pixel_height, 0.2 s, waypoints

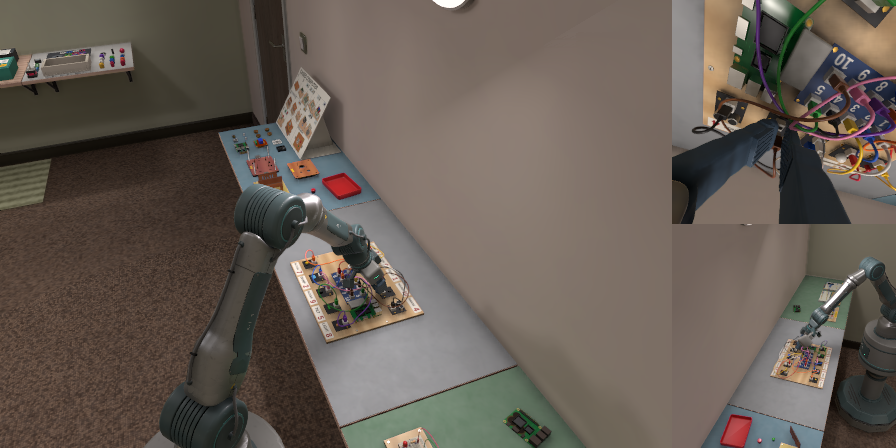R 95 1012 1095, 35 90 28, -53 -6 85, 9. Base. Camera 1063, -2 58 81, 100 3 0

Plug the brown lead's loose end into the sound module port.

R377286043500500499498 B500500500
